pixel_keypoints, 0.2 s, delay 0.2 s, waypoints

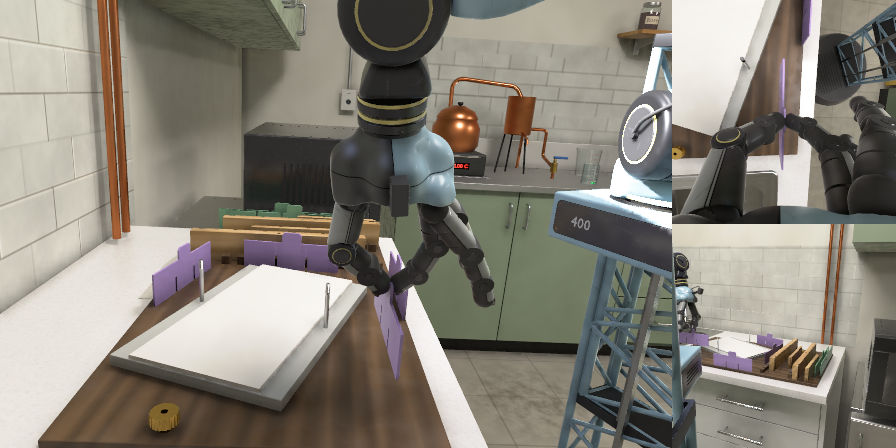R 58 58 529, 5 83 56, 100 -6 0, 0, tips 0 -10 175, 30 94 176, 0 9 177, -30 95 176. Camera 331, 6 -96 -26

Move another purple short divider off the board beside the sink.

R551481508543619506560619506t500522489m500467481r500500500
